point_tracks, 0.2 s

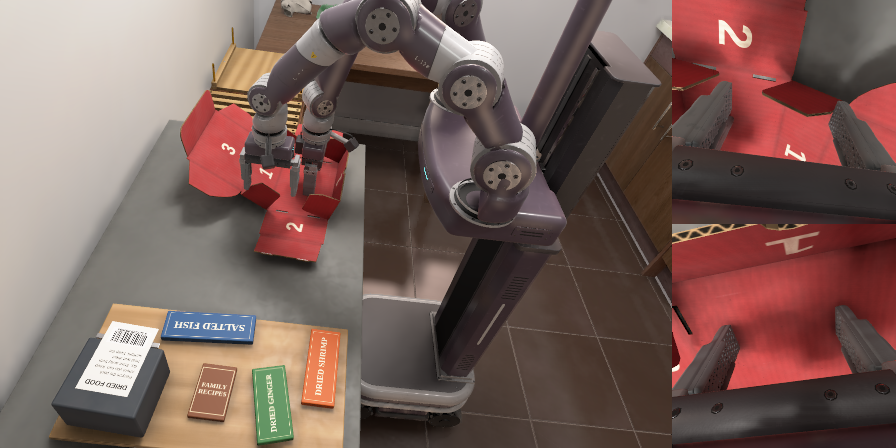R -60 -116 1154, -11 70 71, -12 70 -71, 93. L -145 -86 1017, -8 71 70, -99 -15 3, 94. Base. Camera 1636, 11 -70 -71
0: (315.0, 137.7, 1.069)
1: (314.7, 163.4, 1.194)
2: (307.5, 191.6, 1.114)
10: (268.8, 139.5, 0.933)
11: (244.7, 180.8, 1.019)
12: (295.0, 188.1, 1.016)
base: (0.000, 0.000, 0.000)

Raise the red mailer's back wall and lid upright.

0: (314.1, 143.2, 1.076)
1: (314.5, 166.7, 1.203)
2: (307.1, 196.1, 1.125)
10: (275.6, 139.3, 0.929)
11: (254.4, 182.3, 1.017)
12: (304.6, 187.2, 1.009)
